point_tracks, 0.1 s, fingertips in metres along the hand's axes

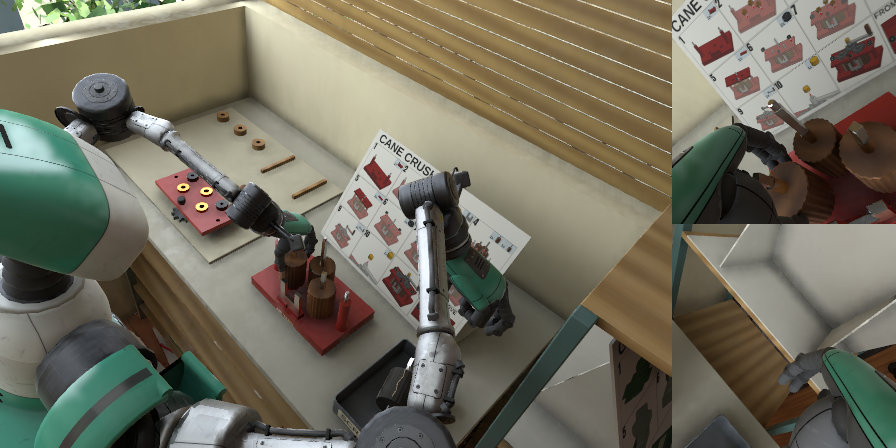R 203 138 742, -9 73 68, 86 40 -31, 68, tips 15 5 125, 24 88 126, 6 88 125, -10 40 66, -22 39 59. L -88 72 992, -11 72 68, -67 45 -59, 48, tips 15 -15 124, 23 -79 125, 7 -79 125, -10 -43 56, -22 -41 51. Base. Camera 846, 9 -72 -68
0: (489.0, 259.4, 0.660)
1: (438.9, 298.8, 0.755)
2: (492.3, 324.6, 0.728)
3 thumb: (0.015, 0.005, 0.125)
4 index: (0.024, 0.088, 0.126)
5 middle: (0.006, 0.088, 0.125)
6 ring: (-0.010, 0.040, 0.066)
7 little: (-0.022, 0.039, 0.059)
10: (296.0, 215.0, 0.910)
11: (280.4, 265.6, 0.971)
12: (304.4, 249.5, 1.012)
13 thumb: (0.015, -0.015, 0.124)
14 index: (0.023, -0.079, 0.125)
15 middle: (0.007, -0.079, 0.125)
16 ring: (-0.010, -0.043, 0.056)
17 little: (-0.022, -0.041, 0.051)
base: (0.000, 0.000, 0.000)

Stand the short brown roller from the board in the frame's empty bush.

0: (488.9, 259.4, 0.659)
1: (438.8, 298.8, 0.755)
2: (492.2, 324.6, 0.727)
3 thumb: (0.015, 0.006, 0.125)
6 ring: (-0.010, 0.040, 0.065)
10: (295.7, 217.9, 0.914)
11: (282.9, 266.3, 0.980)
12: (301.6, 253.6, 1.012)
13 thumb: (0.017, -0.042, 0.118)
14 index: (0.021, -0.065, 0.123)
15 middle: (0.007, -0.065, 0.121)
